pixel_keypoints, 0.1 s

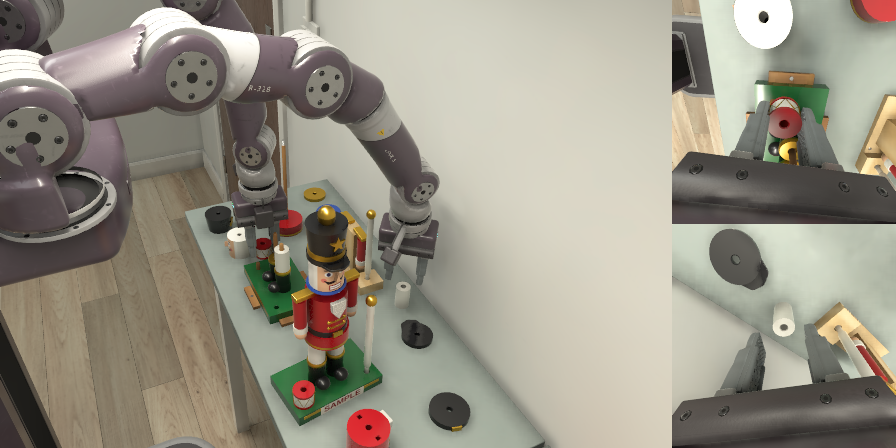R 126 89 1067, 2 71 70, -97 -16 19, 45. L -141 44 1139, -1 79 61, 95 -18 25, 33. Base. Camera 780, 1 -81 -59

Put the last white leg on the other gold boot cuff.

R572501501 L417459495433532493409538495
